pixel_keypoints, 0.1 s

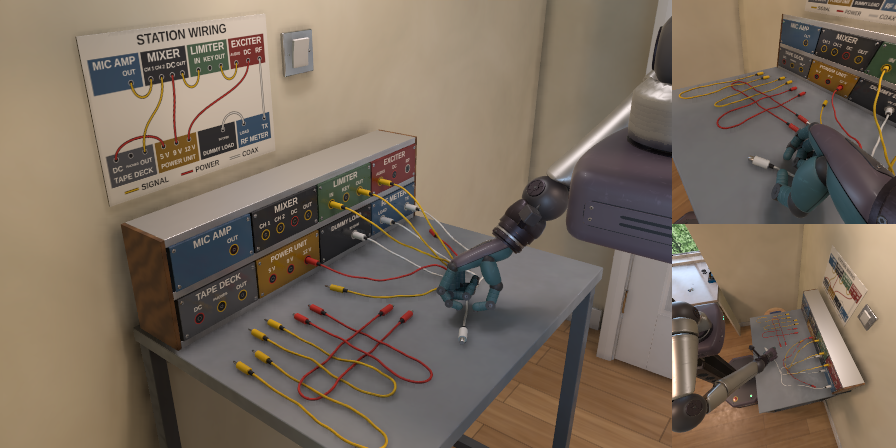R 224 153 1033, -9 100 -3, -97 -8 25, 6, tips 17 32 106, 18 62 108, 6 43 74, -10 40 66, -21 39 59. Base. Camera 594, -3 -91 -41

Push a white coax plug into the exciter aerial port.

R633533498635639498619636498t500500500i500500500m500500500r500500500l500500499 B500500500
